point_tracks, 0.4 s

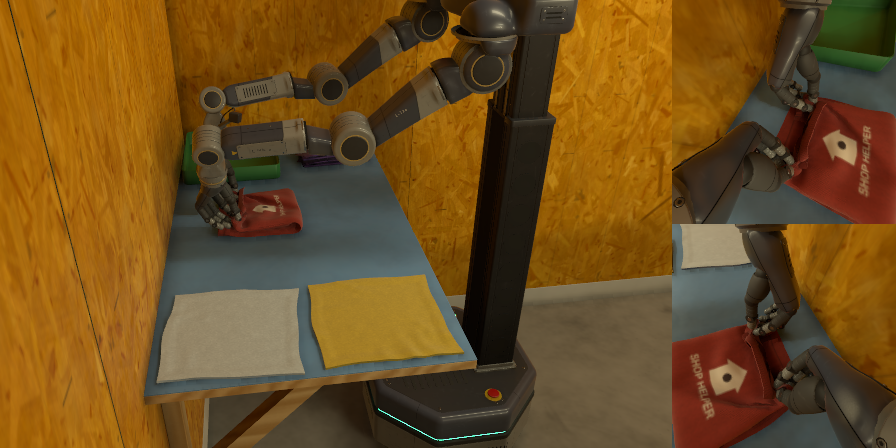R -259 -78 1575, 50 71 49, -56 70 -44, 0, tips 13 44 124, 23 55 126, 3 57 125, -12 52 122, -28 54 110. L -240 -18 1470, 50 71 50, 75 -6 -66, 0, tips 15 -41 124, 22 -55 126, 4 -55 125, -13 -52 122, -28 -53 110. Base. Camera 1564, -1 -87 -50
0: (204.8, 156.3, 1.516)
1: (235.6, 189.8, 1.580)
2: (230.6, 195.1, 1.571)
3: (0.013, 0.044, 0.124)
4: (0.023, 0.055, 0.126)
5: (0.003, 0.057, 0.125)
6: (-0.012, 0.052, 0.122)
7: (-0.028, 0.054, 0.110)
10: (203.3, 177.8, 1.410)
11: (236.6, 215.2, 1.463)
12: (231.2, 215.8, 1.477)
13: (0.015, -0.041, 0.124)
14: (0.022, -0.055, 0.126)
15: (0.004, -0.055, 0.125)
16: (-0.013, -0.052, 0.122)
17: (-0.028, -0.053, 0.110)
base: (0.000, 0.000, 0.000)

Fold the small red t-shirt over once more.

0: (204.8, 156.3, 1.516)
1: (238.5, 186.7, 1.585)
2: (227.7, 198.3, 1.566)
3: (0.015, 0.028, 0.124)
4: (0.020, 0.066, 0.125)
5: (0.004, 0.066, 0.125)
6: (-0.012, 0.065, 0.121)
7: (-0.028, 0.066, 0.109)
10: (203.2, 177.8, 1.410)
11: (239.5, 214.9, 1.456)
12: (228.2, 216.2, 1.484)
13: (0.015, -0.029, 0.124)
14: (0.021, -0.065, 0.125)
15: (0.004, -0.065, 0.125)
16: (-0.013, -0.065, 0.122)
17: (-0.028, -0.066, 0.109)
